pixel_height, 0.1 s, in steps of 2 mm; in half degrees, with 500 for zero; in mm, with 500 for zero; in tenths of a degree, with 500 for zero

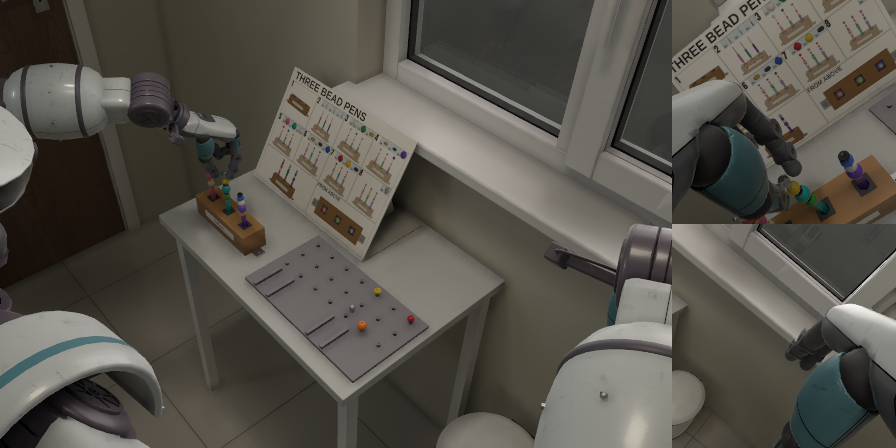R 345 648 507, -1 100 -1, 64 1 77, 119, tips 21 -14 152, 30 130 154, 6 130 155. L -251 930 1207, 3 100 3, -80 4 -59, 0, tips 10 -45 154, 34 -69 155, 9 -56 87. Base. Camera 1823, 0 67 74, 100 0 0

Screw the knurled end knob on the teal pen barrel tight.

R626343588 L222170447500500500506t512505499i489494500m500500500 B500500500
